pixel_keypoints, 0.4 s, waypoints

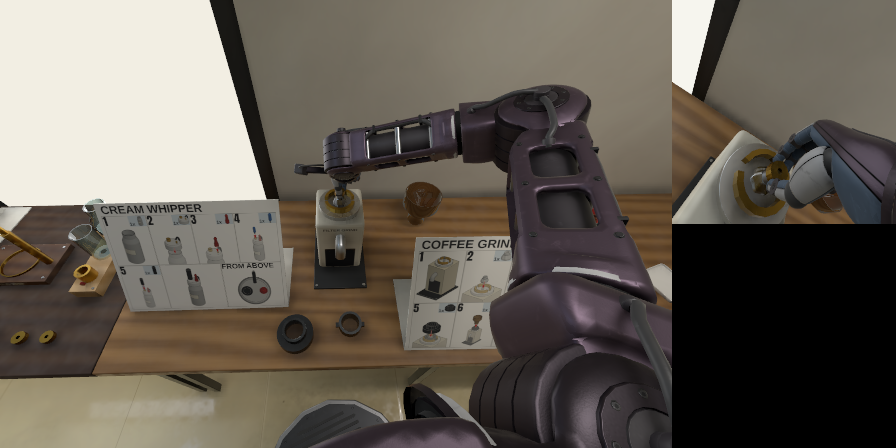R 10 -80 657, -1 63 78, 14 -77 62, 15, tips 13 25 104, 20 53 105, 5 51 105, -9 35 47, -18 35 43. Base. Head -22 51. Camera 724, 0 -63 -78

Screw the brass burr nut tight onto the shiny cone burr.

R503387499499451512506447489t505523491i498485495m499489495r500500500l501499501 B500500500 E502500
